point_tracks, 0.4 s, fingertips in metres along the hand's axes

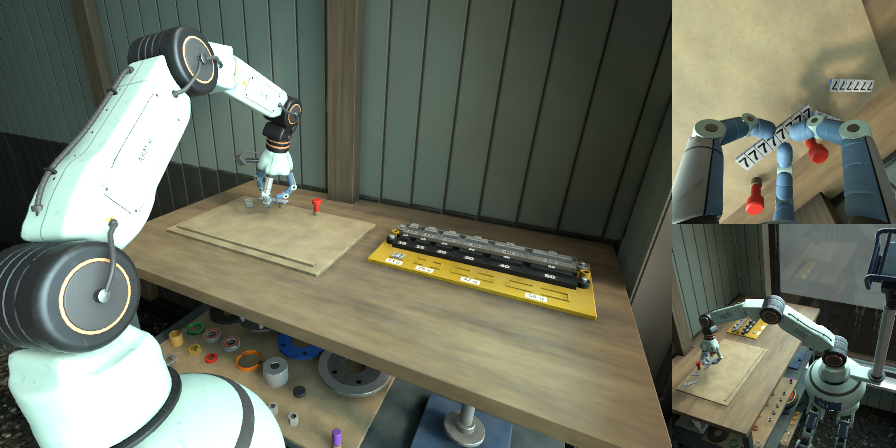R -181 -68 1051, -20 84 50, 15 -48 86, 19, tips 0 -19 132, 13 8 131, -15 10 132. Base. Camera 414, 0 -92 -40
0: (274.9, 158.5, 0.990)
1: (267.7, 201.6, 1.034)
2: (271.9, 195.6, 1.067)
3 thumb: (0.000, -0.019, 0.132)
4 index: (0.013, 0.008, 0.131)
5 middle: (-0.015, 0.010, 0.132)
base: (0.000, 0.000, 0.000)

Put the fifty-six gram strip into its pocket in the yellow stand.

0: (304.2, 159.1, 0.931)
1: (295.9, 204.6, 0.977)
2: (304.7, 200.5, 1.003)
3 thumb: (0.000, -0.018, 0.132)
4 index: (0.013, 0.007, 0.131)
5 middle: (-0.013, 0.008, 0.131)
